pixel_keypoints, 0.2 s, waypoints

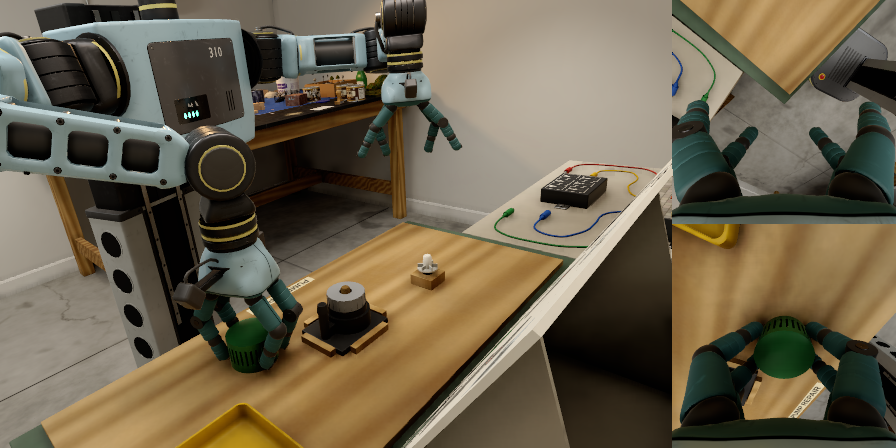R -99 142 530, 10 92 37, -93 -5 37, 43, tips 19 -29 130, 19 30 131, -19 30 131, -19 -29 131. L 130 -134 806, 10 93 37, -99 7 8, 112, tips 19 83 123, 19 -82 123, -19 -39 131, -19 38 131. Base. Camera 346, -10 -92 -37

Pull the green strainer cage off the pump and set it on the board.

R395517484441664481387650490t499493500i500506500m500506500r500493500 L568283499t500500500i500500500m500501500r500500500 B500500500
